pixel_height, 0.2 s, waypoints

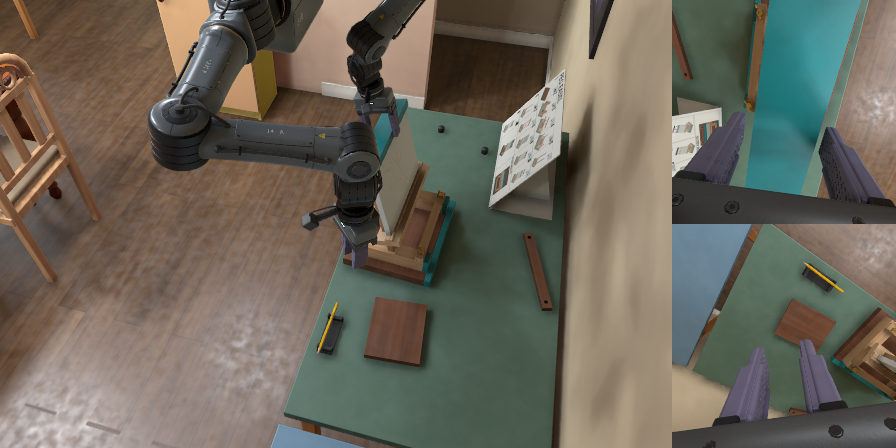R 16 959 751, 0 100 0, -44 0 90, 30. L 101 1056 1250, 24 97 -8, -91 26 33, 69. Base. Camera 1464, -2 75 66, 100 2 0

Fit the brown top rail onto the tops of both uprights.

R354254505 L380120440500500500500 B500500500
